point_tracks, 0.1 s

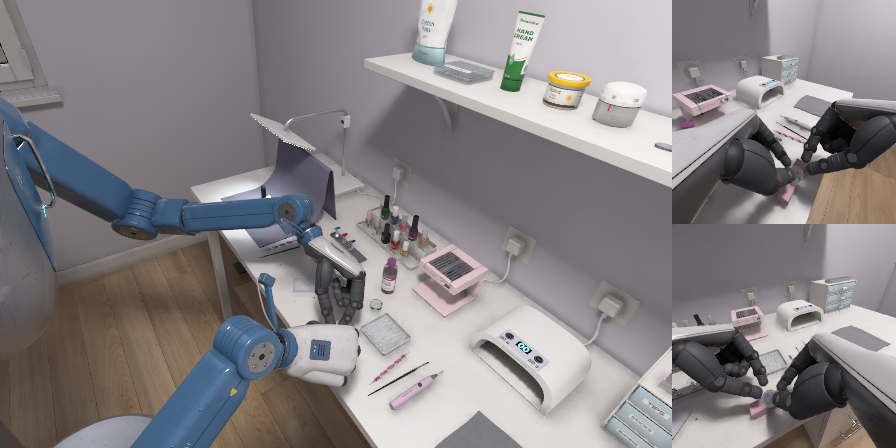R -5 251 854, 4 28 96, 99 9 -7, 0, tips 21 54 177, 23 78 178, 9 62 106, -14 57 94, -30 56 85. L 2 221 900, -8 100 -3, -99 -8 6, 0, tips 21 -54 177, 23 -79 178, 9 -62 105, -14 -57 94, -30 -55 85. Camera 779, 3 -81 -59
0: (329.6, 339.2, 0.738)
1: (327.9, 338.2, 0.854)
2: (337.1, 339.2, 0.853)
3: (0.021, 0.054, 0.177)
4: (0.023, 0.078, 0.178)
5: (0.009, 0.062, 0.106)
6: (-0.014, 0.057, 0.094)
7: (-0.030, 0.056, 0.085)
10: (340.3, 267.3, 0.904)
11: (331.6, 319.2, 0.901)
12: (340.3, 320.1, 0.900)
13: (0.021, -0.054, 0.177)
14: (0.023, -0.079, 0.178)
15: (0.009, -0.062, 0.105)
16: (-0.014, -0.057, 0.094)
17: (-0.030, -0.055, 0.085)

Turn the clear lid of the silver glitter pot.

0: (329.0, 337.0, 0.747)
1: (327.4, 336.3, 0.863)
2: (336.5, 337.3, 0.862)
4: (0.023, 0.079, 0.178)
7: (-0.030, 0.055, 0.085)
10: (340.3, 267.2, 0.904)
11: (331.6, 319.2, 0.901)
12: (340.3, 320.0, 0.900)
15: (0.009, -0.061, 0.105)
16: (-0.014, -0.058, 0.094)
17: (-0.030, -0.056, 0.085)
